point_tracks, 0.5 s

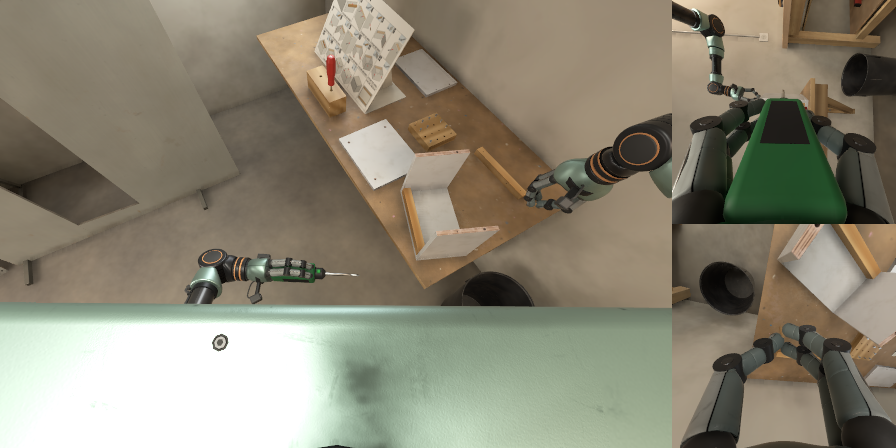R 453 -52 624, -3 28 96, -73 -66 17, 0, tips 0 -8 145, 12 6 147, -12 3 146. L -71 125 698, 100 7 -3, 0 42 91, 35, tips 0 26 144, 12 -27 146, -12 -26 146. Base. Camera 786, 0 -42 -91
0: (585.6, 176.3, 0.509)
1: (541.6, 202.7, 0.622)
2: (533.9, 196.9, 0.626)
3: (0.000, -0.008, 0.145)
4: (0.012, 0.006, 0.147)
5: (-0.012, 0.003, 0.146)
10: (259.2, 269.3, 0.702)
11: (307.6, 275.7, 0.723)
12: (305.6, 269.9, 0.673)
13: (0.000, 0.026, 0.144)
14: (0.012, -0.027, 0.146)
15: (-0.012, -0.026, 0.146)
base: (0.000, 0.000, 0.000)

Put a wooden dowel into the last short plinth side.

0: (561.7, 182.8, 0.506)
1: (521.4, 208.1, 0.619)
2: (512.7, 204.8, 0.621)
3: (0.000, -0.004, 0.143)
4: (0.012, 0.000, 0.144)
5: (-0.012, 0.003, 0.145)
10: (259.1, 269.3, 0.701)
11: (307.3, 275.0, 0.716)
12: (305.9, 270.7, 0.679)
13: (0.000, -0.016, 0.120)
14: (0.012, 0.006, 0.132)
15: (-0.012, 0.008, 0.131)
